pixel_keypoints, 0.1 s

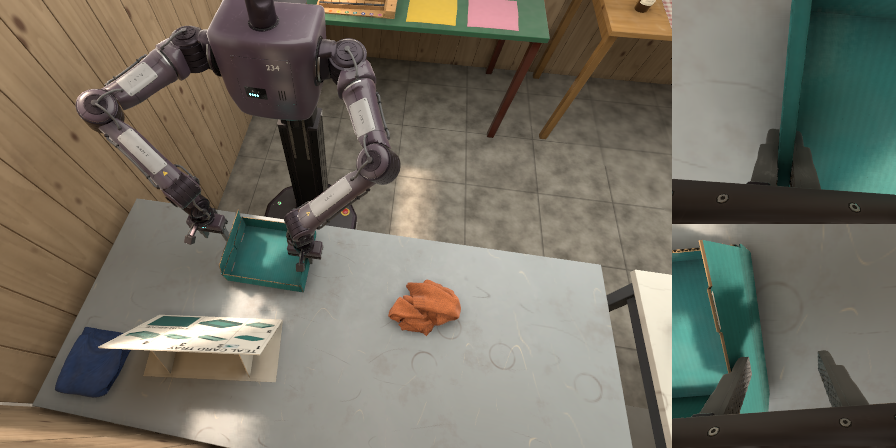R -405 39 1248, 2 47 88, -99 -14 10, 62. L -97 127 1303, 4 48 88, -98 -13 12, 9. Base. Camera 1231, -3 -47 -88

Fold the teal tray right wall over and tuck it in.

R373491500397519500371514501 L468530501469551500475553501 B500500500
